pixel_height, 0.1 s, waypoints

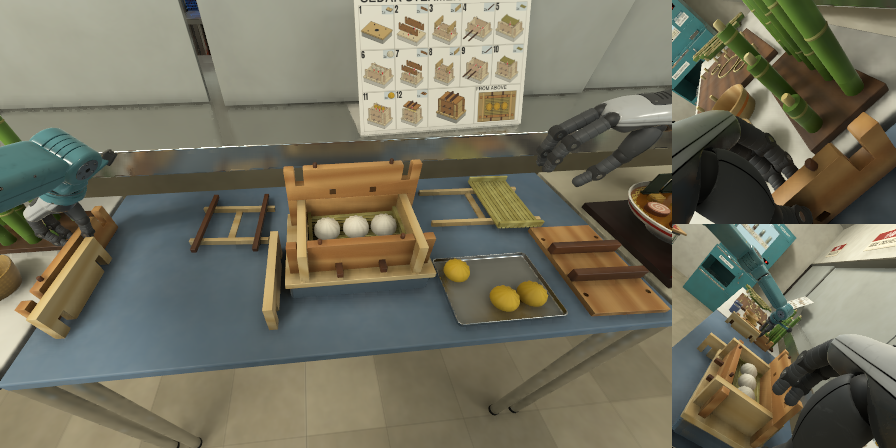R 340 238 356, -41 91 4, -91 -41 8, 51, tips 15 14 124, 24 79 125, 7 80 126. L -534 436 400, 0 100 -1, 100 0 10, 21, tips 15 -29 125, 24 -65 125, 7 -65 125. Base. Head -5 45. Camera 496, 0 70 71, 100 0 0

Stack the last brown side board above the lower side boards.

R565169257500500499501t500500500i500500500m500500500 L077237060500501500490t500494500i500503500m499504500 B500500500 E495503
